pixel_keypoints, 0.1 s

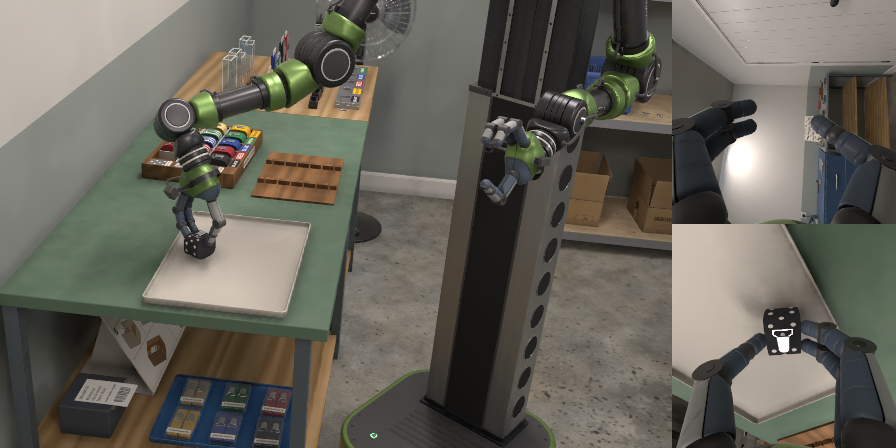R -277 19 1716, -8 89 45, -81 -32 49, 36, tips 0 -27 146, 12 25 147, -12 25 147. L 245 -99 1365, -67 13 -73, -9 96 25, 55, tips 0 37 135, 12 -35 135, -12 -36 136. Base. Camera 845, 7 -89 -44

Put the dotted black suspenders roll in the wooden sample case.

R364417495371503498357494493t500507499i500497499m500494499 L687400500646439499653375500t500500500i500500500m500500500 B500500500
